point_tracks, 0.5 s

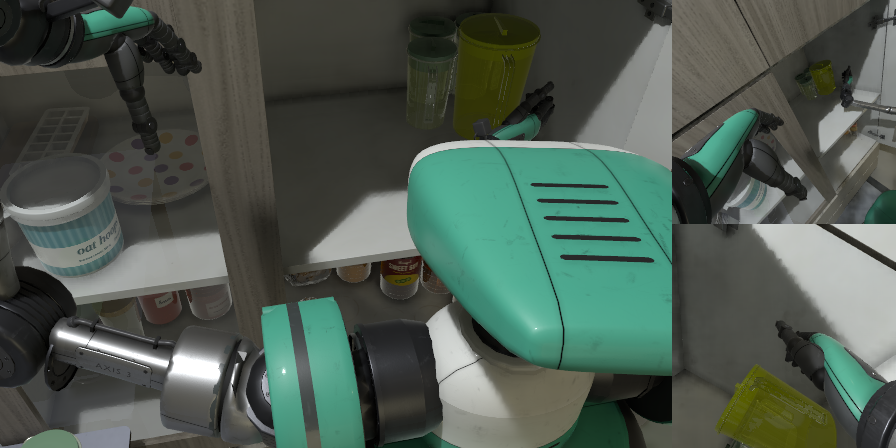R 356 -259 1127, 7 -83 55, 99 -1 -14, 0, tips 64 96 80, 23 68 98, 5 71 104, -13 66 98, -30 59 85. L -173 -129 597, 29 58 76, -18 81 -56, 96, tips 15 12 123, 21 -106 124, 4 -106 125, -13 -107 122, -28 -104 102. Camera 1884, -1 -75 -66
0: (522.4, 137.5, 1.061)
1: (510.4, 91.9, 1.128)
2: (520.9, 91.5, 1.126)
3: (0.064, 0.096, 0.080)
4: (0.023, 0.068, 0.098)
5: (0.005, 0.071, 0.104)
6: (-0.013, 0.066, 0.098)
7: (-0.030, 0.059, 0.085)
10: (101.0, -1.7, 0.505)
11: (149.6, 140.5, 0.564)
12: (187.5, 63.3, 0.629)
13: (0.015, 0.012, 0.123)
14: (0.021, -0.106, 0.124)
15: (0.004, -0.106, 0.125)
16: (-0.013, -0.107, 0.122)
17: (-0.028, -0.104, 0.102)

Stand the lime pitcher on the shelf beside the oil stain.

0: (510.2, 122.2, 1.133)
1: (504.8, 79.9, 1.199)
2: (514.8, 79.6, 1.194)
3: (0.064, 0.095, 0.080)
4: (0.022, 0.065, 0.096)
5: (0.005, 0.067, 0.101)
6: (-0.012, 0.063, 0.096)
7: (-0.030, 0.057, 0.083)
10: (101.2, -2.0, 0.506)
11: (149.8, 140.1, 0.565)
12: (187.7, 63.1, 0.629)
